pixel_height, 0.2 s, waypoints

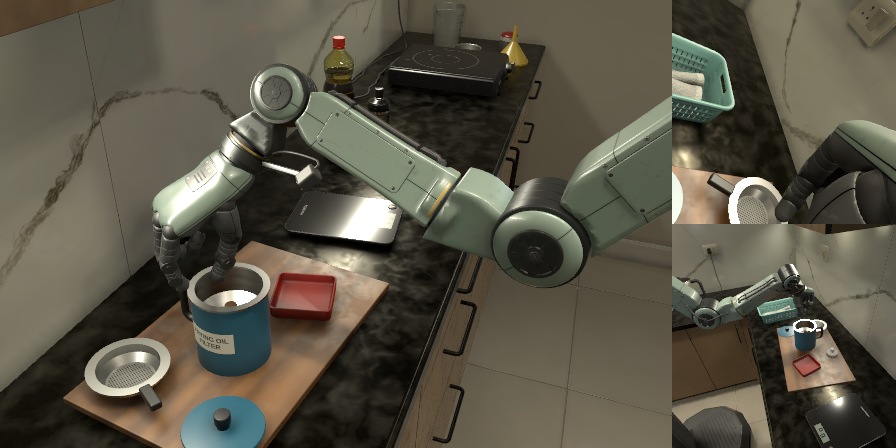R -179 498 692, -9 99 7, -88 -4 -48, 16, tips 20 30 149, 21 78 150, 8 52 90, -13 49 79. Camera 680, 0 52 86, 100 0 0

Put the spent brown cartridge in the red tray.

R211265182502504501492t500507498i501490498m500500498r500500500
